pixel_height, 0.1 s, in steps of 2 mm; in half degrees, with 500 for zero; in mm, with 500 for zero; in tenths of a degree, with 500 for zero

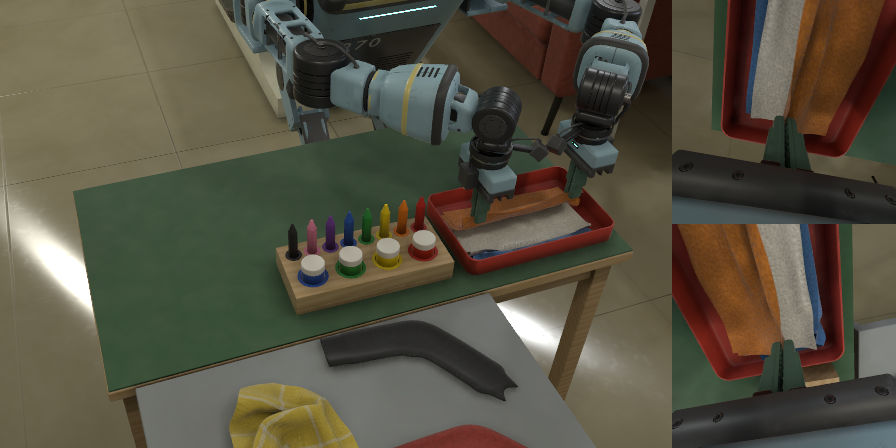R 263 899 1039, 0 100 0, 34 0 -94, 2. L 445 897 1108, -1 100 0, -35 -1 94, 2. Base. Camera 1731, 1 67 75, 100 -1 0

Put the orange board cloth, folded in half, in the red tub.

R481226408499500500499 L575201408500500500499 B500500500
